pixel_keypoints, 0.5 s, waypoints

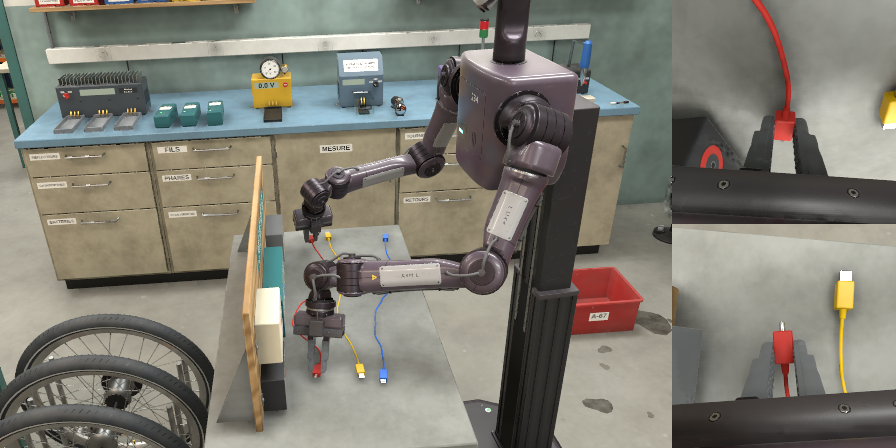R -78 41 1931, -9 62 78, 96 -15 22, 17. L -42 324 1428, -5 100 5, 99 6 -16, 17. Base. Camera 974, -3 -89 -46

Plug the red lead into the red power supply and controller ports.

R486501443475542441481539443 L495629491489707493481704496 B500500500
